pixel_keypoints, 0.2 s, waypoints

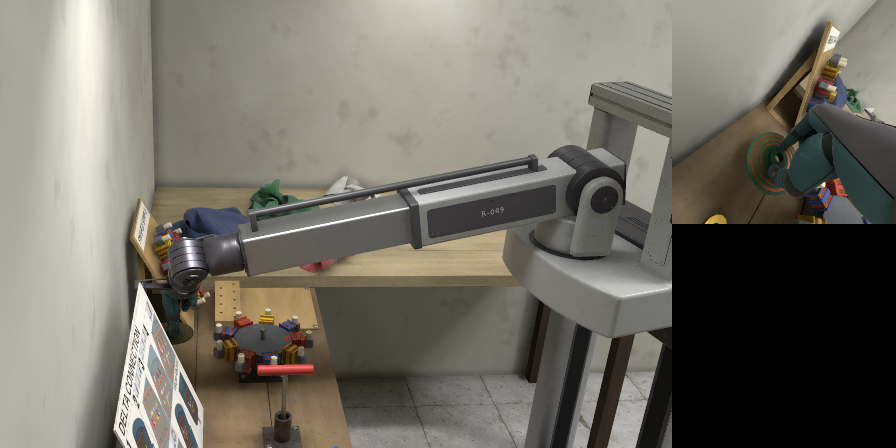R -335 208 1683, -8 91 40, -30 -40 86, 6, tips 15 27 122, 15 65 123, 7 32 72, -8 28 66, -17 31 57. Base. Camera 986, 7 -91 -40

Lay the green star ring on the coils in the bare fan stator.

R353549495354632497354624494t501511496i502489497m500501498r500501498l501500501 B500500500
